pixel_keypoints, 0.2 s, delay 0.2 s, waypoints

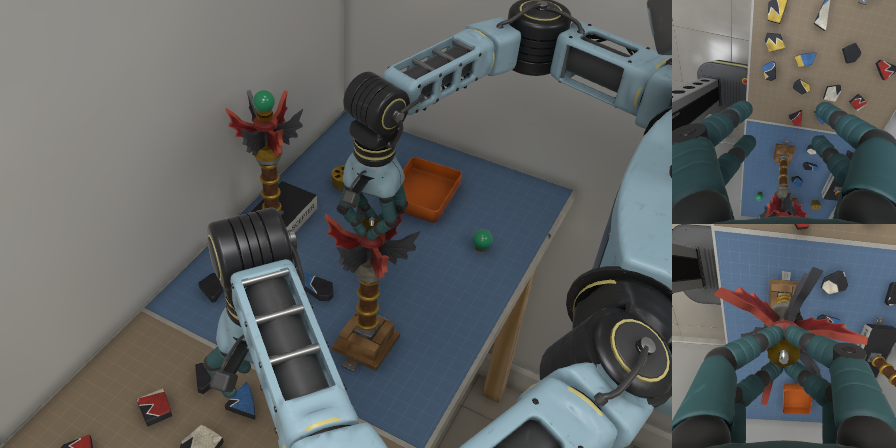R 55 -1 1185, 0 73 69, -90 -29 31, 0, tips 19 -8 130, 19 8 130, -19 8 130, -19 -8 130. L -80 184 880, 0 73 68, -93 -25 27, 56, tips 18 36 131, 19 -36 131, -19 -36 131, -19 36 131. Base. Camera 1107, 0 -73 -68

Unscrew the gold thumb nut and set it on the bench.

R537404498542491505528500492t499505498i500491496m500492496r500510495 L421638500397723501461755499t500501500i500499500m500501500r500499500 B500500500
